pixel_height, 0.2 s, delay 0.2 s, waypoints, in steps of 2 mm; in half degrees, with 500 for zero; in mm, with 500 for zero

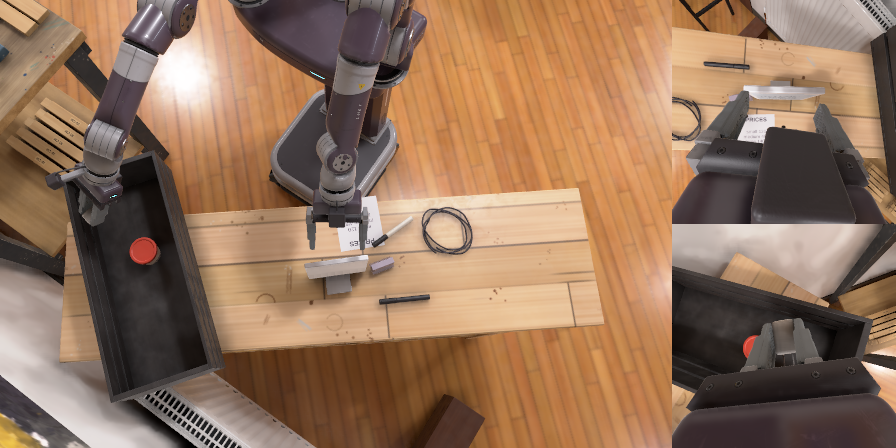R -541 1108 312, -44 79 -43, -71 0 71, 29. L -8 1098 246, 0 82 -57, -100 0 1, 94. Camera 2194, -1 97 25, 100 1 0

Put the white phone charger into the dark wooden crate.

R102219515500500500490 L337241548
